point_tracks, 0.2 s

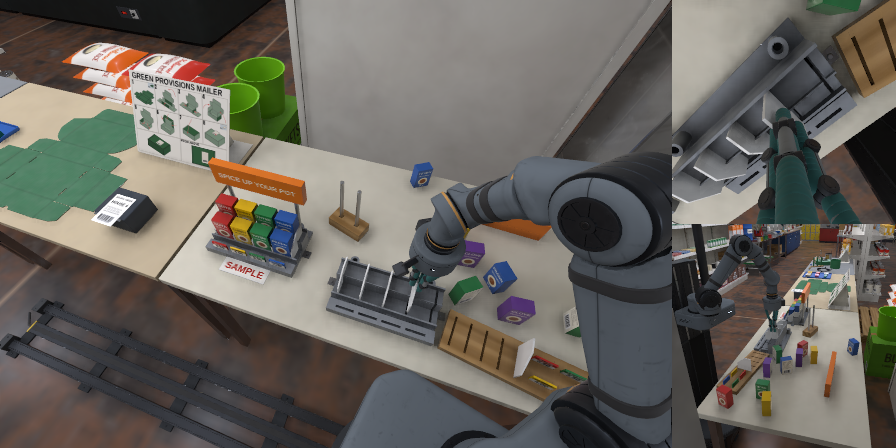R 205 149 753, 0 58 81, 95 26 -19, 9. Base. Camera 817, 0 -59 -81
0: (429.3, 259.3, 0.655)
1: (411.4, 280.7, 0.755)
2: (422.8, 284.1, 0.750)
base: (0.000, 0.000, 0.000)

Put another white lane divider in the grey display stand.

0: (428.6, 260.9, 0.660)
1: (411.2, 281.9, 0.760)
2: (421.9, 285.1, 0.755)
